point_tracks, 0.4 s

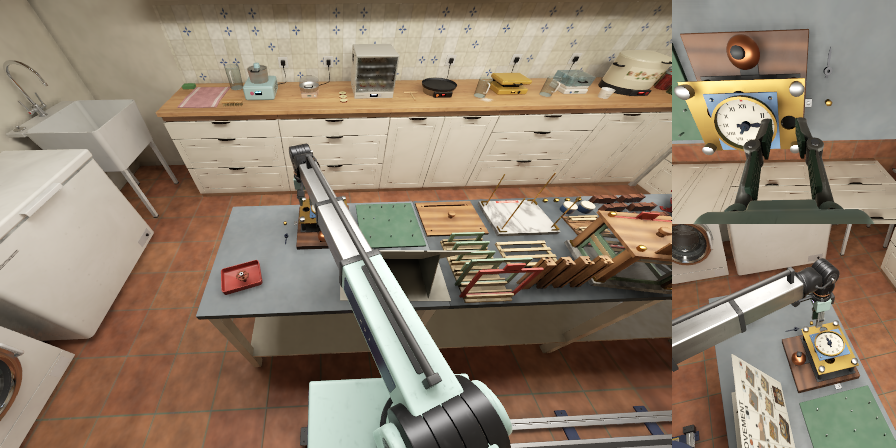R -128 -97 1070, 0 67 74, -100 4 -3, 30. Base. Head -2 48. Camera 900, 0 -67 -74
0: (302.3, 177.7, 0.982)
1: (310.9, 200.0, 1.071)
2: (299.2, 200.5, 1.070)
base: (0.000, 0.000, 0.000)
head: (-0.043, 0.831)

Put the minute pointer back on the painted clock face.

0: (278.5, 195.1, 0.985)
1: (289.0, 216.0, 1.075)
2: (277.4, 216.5, 1.073)
